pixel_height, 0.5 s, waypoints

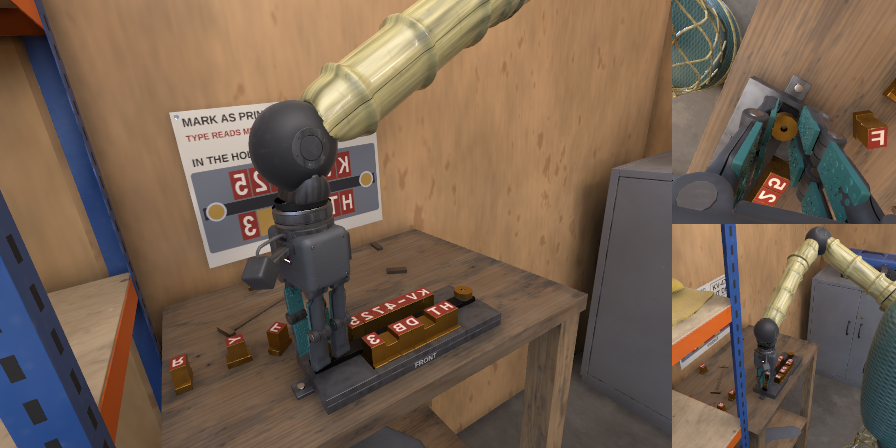R -48 257 333, -1 100 0, -63 0 78, 22. Base. Camera 316, -4 32 95, 99 11 0

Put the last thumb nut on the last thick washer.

R321340058499624498478 B500500501
